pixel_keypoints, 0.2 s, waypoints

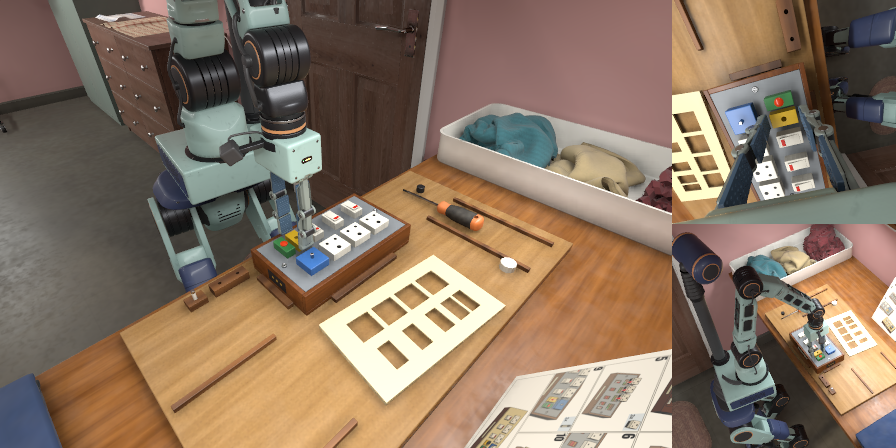R -71 9 642, 1 79 61, -68 -44 58, 46. Base. Camera 1278, -1 -79 -61

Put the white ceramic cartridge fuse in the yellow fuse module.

R443399467457502483443487459 B500500500
